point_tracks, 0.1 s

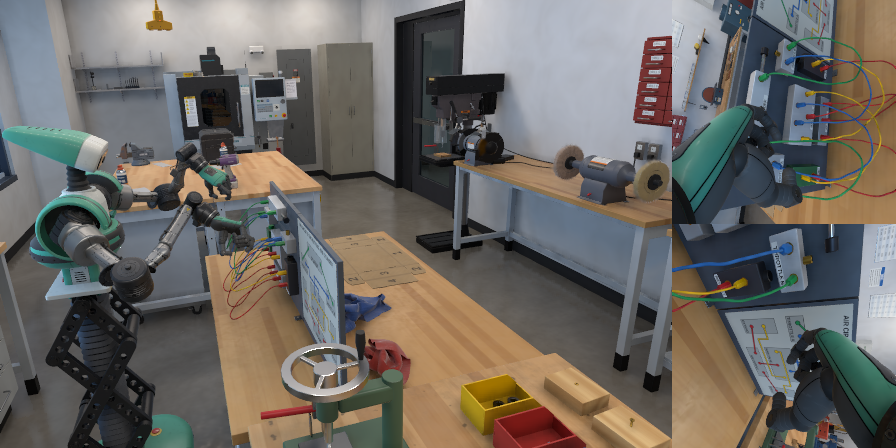R -306 99 1533, 32 91 -27, 88 -18 43, 25, tips 16 19 106, 16 75 108, 6 43 74, -10 40 66, -22 39 60. L -435 -93 1858, 23 79 57, -85 -13 52, 25, tips 17 -19 106, 17 -74 108, 7 -43 74, -10 -40 66, -22 -39 60. Base. Camera 854, -4 -95 -31
0: (228.9, 219.8, 1.566)
1: (231.8, 255.6, 1.524)
2: (245.5, 252.6, 1.543)
3: (0.016, 0.019, 0.106)
4: (0.016, 0.075, 0.108)
5: (0.006, 0.043, 0.074)
6: (-0.010, 0.040, 0.066)
7: (-0.022, 0.039, 0.060)
10: (210.1, 172.5, 1.789)
11: (217.6, 198.3, 1.870)
12: (226.0, 199.6, 1.847)
13: (0.017, -0.019, 0.106)
14: (0.017, -0.074, 0.108)
15: (0.007, -0.043, 0.074)
16: (-0.010, -0.040, 0.066)
17: (-0.022, -0.039, 0.060)
base: (0.000, 0.000, 0.000)

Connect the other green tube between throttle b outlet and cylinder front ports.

done
